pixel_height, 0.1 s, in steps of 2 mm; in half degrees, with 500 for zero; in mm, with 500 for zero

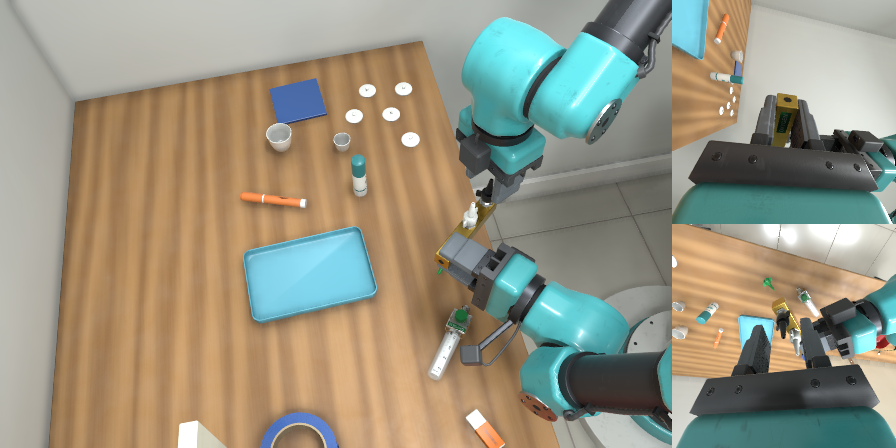R 149 668 465, 3 100 -2, 55 -3 -84, 39. L 98 740 395, -77 -1 63, 1 -100 0, 22. Camera 1672, -7 85 52, 100 8 0

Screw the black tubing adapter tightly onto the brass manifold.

R491183495501496503500 L452252466501500500479
